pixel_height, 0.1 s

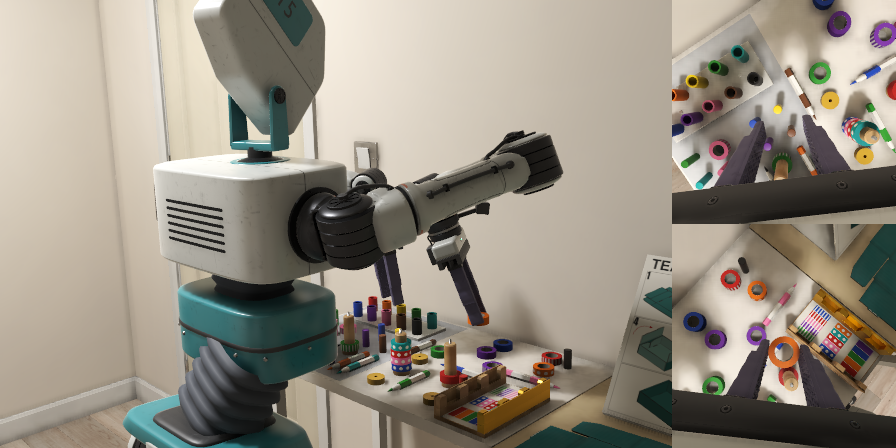R 258 475 1404, 34 94 -9, -28 0 -96, 41. L 104 492 1606, 16 98 6, 34 0 -94, 52. Base. Camera 618, -1 20 98, 100 4 0

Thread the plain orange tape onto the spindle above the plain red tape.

R454314145500503501496 L391294126500500500500 B500500500
